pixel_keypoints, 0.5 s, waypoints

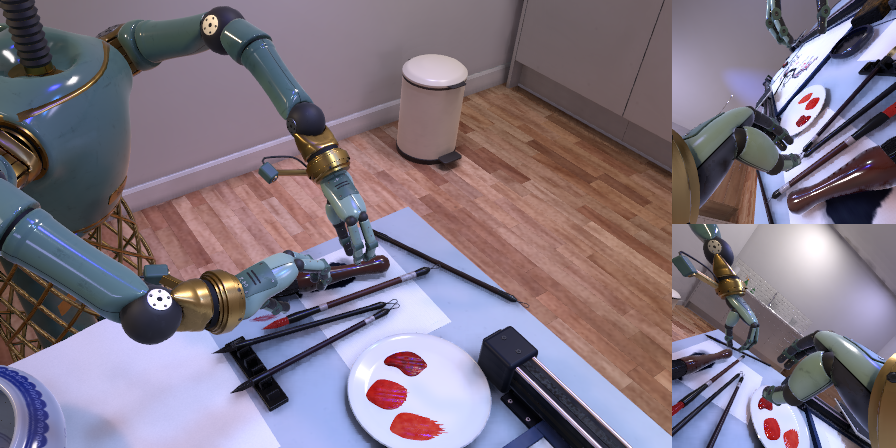R -44 82 733, 36 38 85, 76 -65 -4, 38, tips 13 14 104, 18 64 106, 3 64 105. L 27 41 884, 18 87 47, -51 -32 80, 15, tips 13 -26 105, 18 -53 105, 3 -54 105. Camera 693, 1 -75 -66

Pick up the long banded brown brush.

R396540514435624502456555524t500500500i500500500m500500500 L494483479516558506528580504t500500500i500500501m500500500
